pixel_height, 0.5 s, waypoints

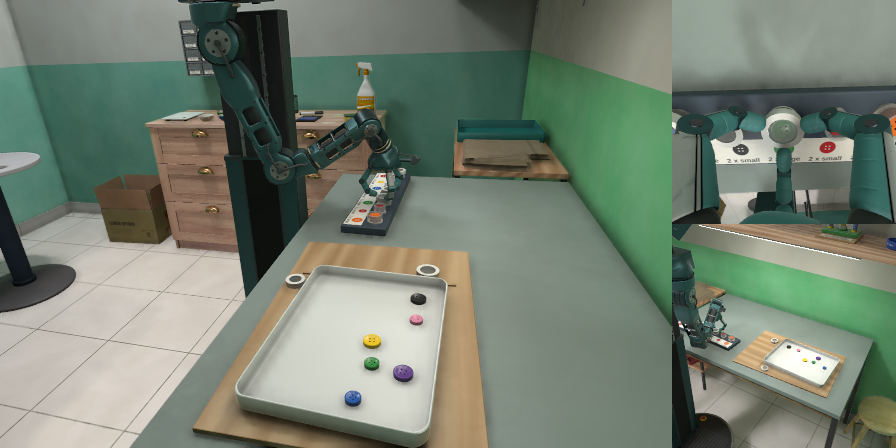R 127 461 1222, 0 100 0, -75 -1 -67, 43, tips 0 -31 137, 25 14 136, -25 15 136. Base. Camera 509, -2 41 91, 100 4 0

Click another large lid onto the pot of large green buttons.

R383196047500500500504t500498503i502501500m498501500 B500500500
